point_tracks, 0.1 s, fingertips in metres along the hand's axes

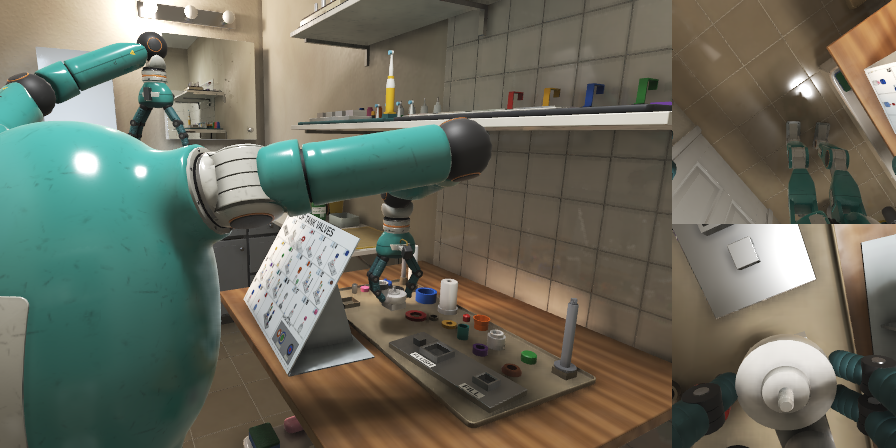R 135 159 983, 0 98 20, -97 5 -24, 50, tips 0 -34 145, 12 34 147, -12 33 147. L -467 -219 1121, -1 98 20, 98 5 -18, 126, tips 0 75 145, 12 -74 147, -12 -74 147. Base. Camera 463, 1 -98 -21
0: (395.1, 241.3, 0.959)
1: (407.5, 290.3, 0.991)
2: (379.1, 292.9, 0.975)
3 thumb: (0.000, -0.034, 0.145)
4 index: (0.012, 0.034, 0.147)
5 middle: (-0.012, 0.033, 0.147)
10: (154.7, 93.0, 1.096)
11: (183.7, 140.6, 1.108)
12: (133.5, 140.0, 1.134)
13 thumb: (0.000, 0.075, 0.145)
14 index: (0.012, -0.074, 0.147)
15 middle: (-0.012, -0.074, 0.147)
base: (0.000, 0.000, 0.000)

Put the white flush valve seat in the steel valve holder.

0: (410.4, 248.1, 0.917)
1: (419.8, 299.4, 0.948)
2: (396.7, 301.7, 0.934)
3 thumb: (0.000, -0.020, 0.143)
4 index: (0.012, 0.024, 0.145)
5 middle: (-0.012, 0.022, 0.145)
10: (154.7, 92.9, 1.096)
11: (183.6, 140.6, 1.108)
12: (133.4, 139.9, 1.134)
